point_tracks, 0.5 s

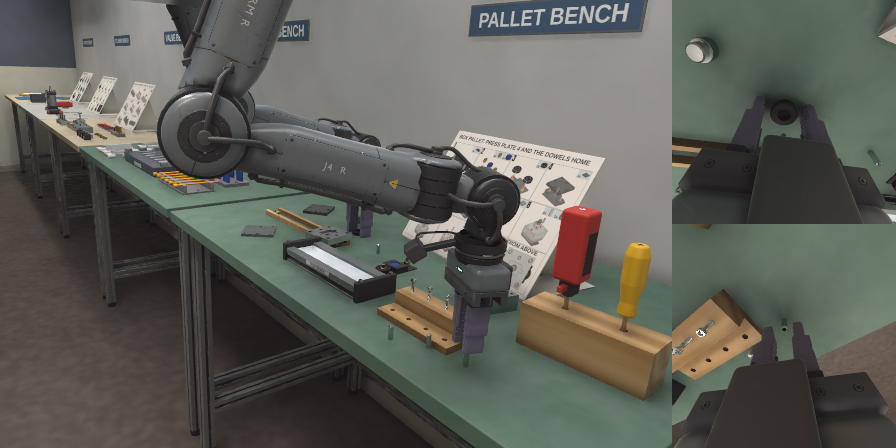R 187 163 741, -4 96 29, 20 29 -93, 22. L 58 14 1329, -4 96 29, 56 26 -79, 46. Base. Camera 408, 4 -96 -29
0: (476.8, 258.8, 0.706)
1: (460.4, 330.6, 0.761)
2: (473.5, 345.5, 0.721)
10: (360.1, 182.6, 1.294)
11: (365.4, 232.3, 1.303)
12: (350.1, 225.2, 1.355)
base: (0.000, 0.000, 0.000)

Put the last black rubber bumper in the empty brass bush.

10: (360.1, 182.6, 1.294)
11: (360.0, 229.8, 1.321)
12: (355.3, 227.6, 1.337)
